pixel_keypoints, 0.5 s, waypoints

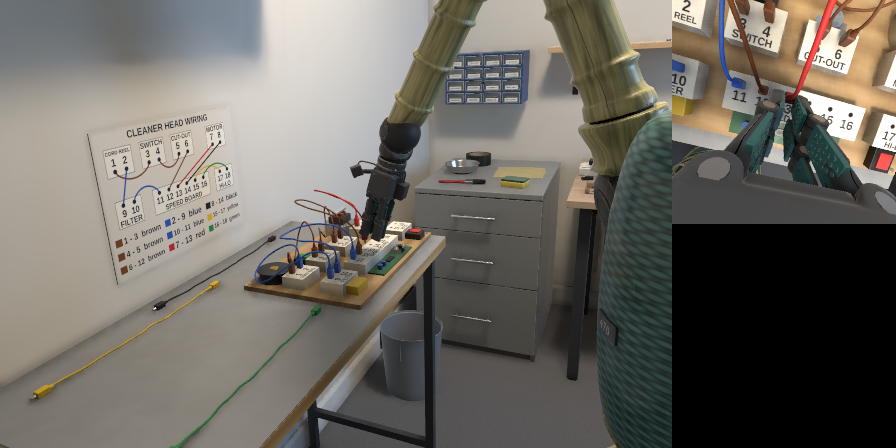R 85 12 1265, -22 89 40, 46 -27 84, 11. Camera 499, -6 -95 -31

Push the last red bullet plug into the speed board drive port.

R548441501534513507538510499
